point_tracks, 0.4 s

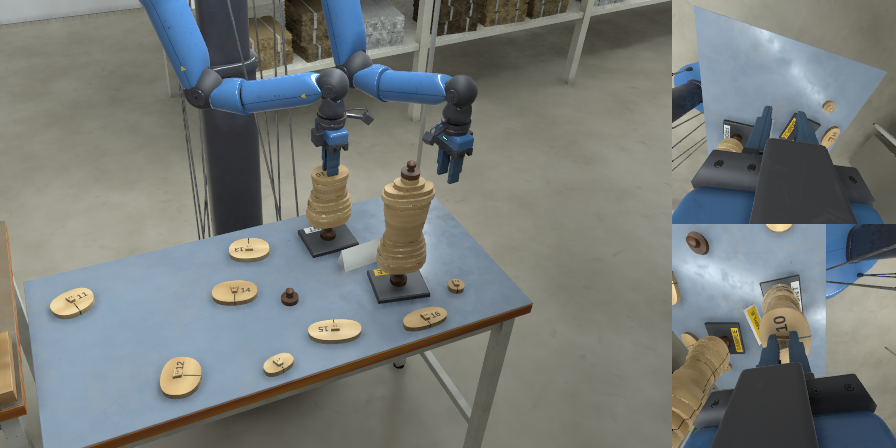R -14 -137 1695, -3 79 62, -40 -57 72, 17. L 276 -124 1706, -3 79 61, 48 55 -68, 34. Base. Camera 1166, 3 -79 -62
0: (330.5, 124.4, 1.621)
1: (332.4, 171.1, 1.682)
2: (326.5, 163.3, 1.709)
10: (453.6, 130.2, 1.632)
11: (453.6, 178.1, 1.687)
12: (440.6, 167.2, 1.724)
base: (0.000, 0.000, 0.000)

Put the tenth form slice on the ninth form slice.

0: (330.3, 125.0, 1.623)
1: (330.9, 169.8, 1.690)
2: (327.7, 165.6, 1.704)
